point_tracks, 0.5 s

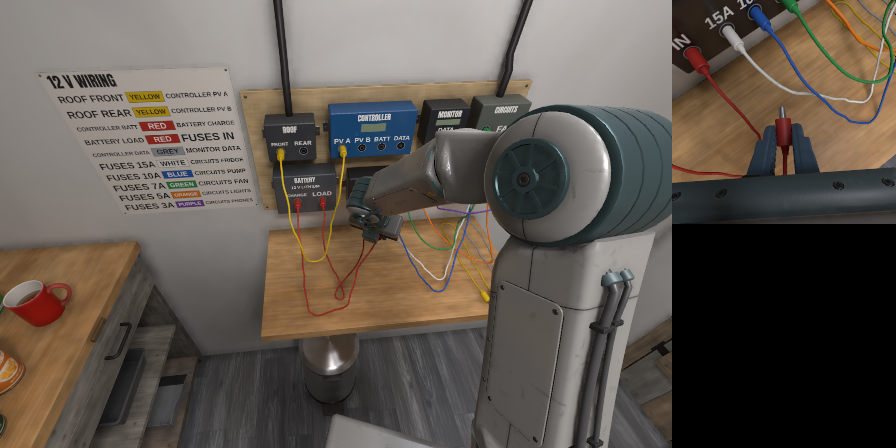R 111 24 766, 22 31 93, 90 30 -32, 15. Base. Head 15 43. Camera 1576, 0 -73 -68
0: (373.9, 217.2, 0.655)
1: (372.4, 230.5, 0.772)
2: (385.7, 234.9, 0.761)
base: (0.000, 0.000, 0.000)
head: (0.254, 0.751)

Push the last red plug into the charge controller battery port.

0: (395.7, 156.3, 0.598)
1: (382.5, 180.6, 0.714)
2: (391.1, 180.8, 0.713)
